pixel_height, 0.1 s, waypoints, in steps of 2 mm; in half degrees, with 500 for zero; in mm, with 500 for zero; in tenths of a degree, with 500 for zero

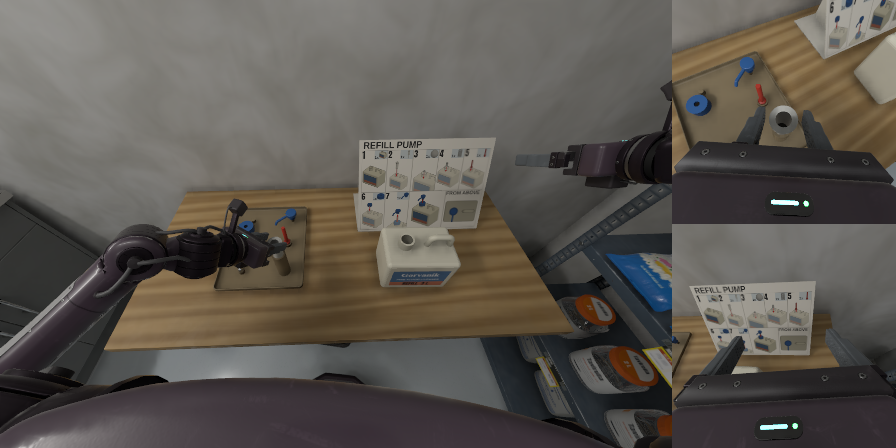R 420 271 381, -10 57 81, 99 0 12, 110. L -161 486 332, 36 71 61, 86 0 -51, 49. Base. Camera 1512, 0 78 63, 100 0 0

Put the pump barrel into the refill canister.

R551157621 L272240514500500500485 B499499500
